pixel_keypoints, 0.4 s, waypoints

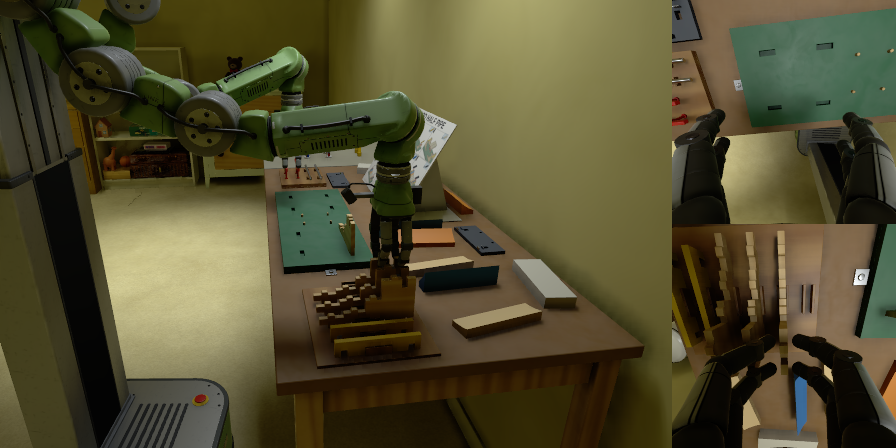R 98 61 879, -1 93 37, -16 -37 91, 18, tips 18 -16 147, 18 17 147, -18 17 147, -18 -17 147. L -124 -193 1364, -1 93 37, 3 37 -93, 126, tips 18 74 147, 18 -74 147, -18 -74 147, -18 74 147. Base. Camera 1259, 0 -93 -37

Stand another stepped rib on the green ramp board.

R555458501554555504549544498t500505500i500495500m500495500r500505500
